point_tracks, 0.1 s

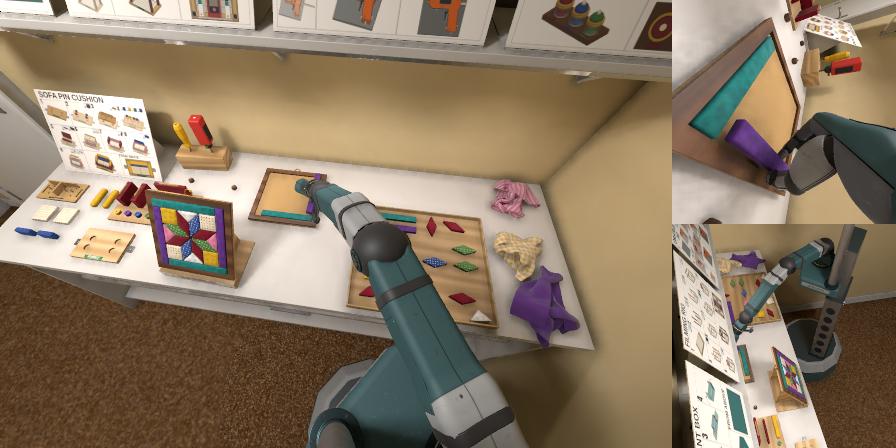R -85 -121 994, 29 -1 96, -87 -42 26, 12, tips 16 27 124, 15 65 126, 7 44 65. Base. Head 46 58. Camera 821, 0 -53 -85
0: (298.8, 186.6, 0.879)
1: (315.9, 192.3, 0.990)
2: (308.6, 189.0, 0.998)
3: (0.016, 0.027, 0.124)
4: (0.015, 0.065, 0.126)
5: (0.007, 0.044, 0.065)
base: (0.000, 0.000, 0.000)
head: (0.804, 1.011)

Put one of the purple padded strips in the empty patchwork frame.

0: (298.7, 187.2, 0.881)
1: (314.5, 192.2, 0.993)
2: (310.0, 190.1, 0.998)
3: (0.016, 0.034, 0.123)
4: (0.016, 0.057, 0.124)
